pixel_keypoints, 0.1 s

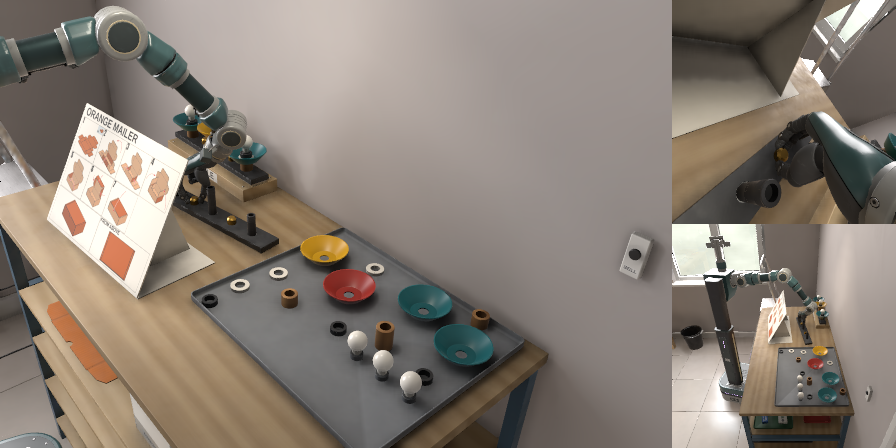R -355 -64 1536, -4 86 51, -96 -18 21, 16, tips 10 32 123, 25 61 124, 8 66 126, -10 43 56, -22 42 51. Base. Camera 787, 3 -86 -52

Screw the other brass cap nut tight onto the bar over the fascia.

R355395500367460506350461496t501499500i500500500m500500500r500499500l501499501 B500500500
